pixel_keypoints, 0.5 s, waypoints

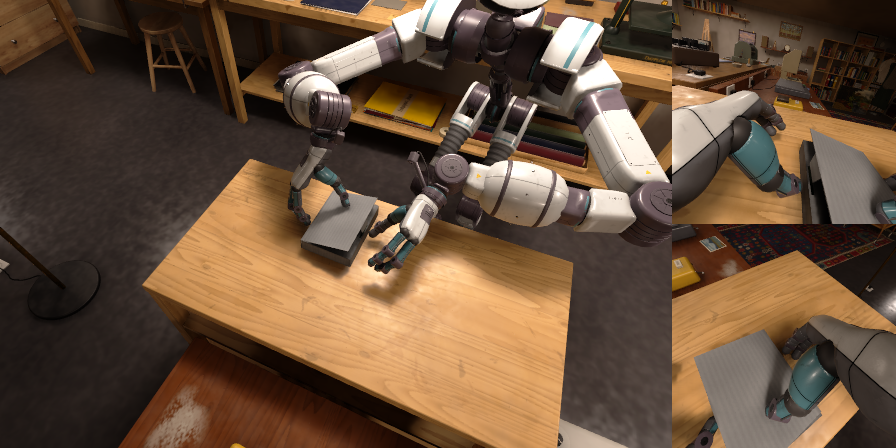R -30 -38 1020, 40 78 48, -91 39 14, 91, tips 22 2 153, 30 113 155, 6 113 154. L 97 55 952, -73 52 44, 3 -62 79, 89, tips 21 -3 153, 30 -113 155, 6 -113 154. Base. Camera 1685, -1 -62 -78

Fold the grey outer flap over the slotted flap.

R468419500508464500468489500t500500501i500500500m500500500 L578492502537509504539556498t499500500i500500500m500500500 B500500500
